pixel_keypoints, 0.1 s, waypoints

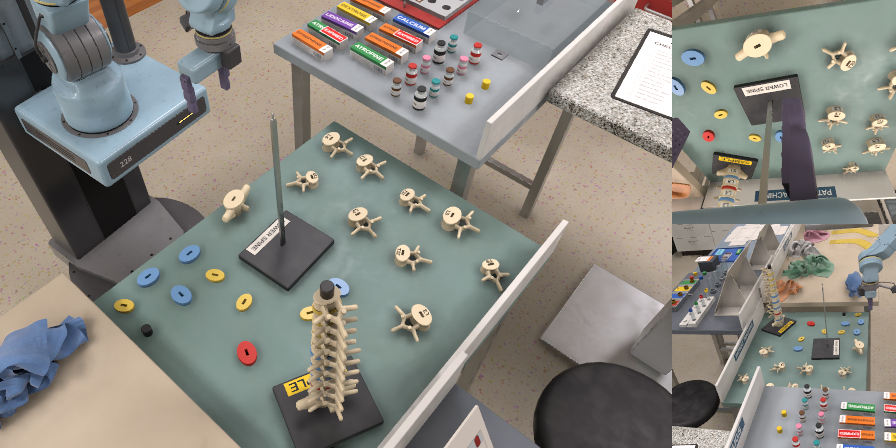R -210 -259 1081, -2 62 78, 59 -62 51, 72. Base. Camera 967, 2 -62 -78

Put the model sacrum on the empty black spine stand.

R379218513 B500501500
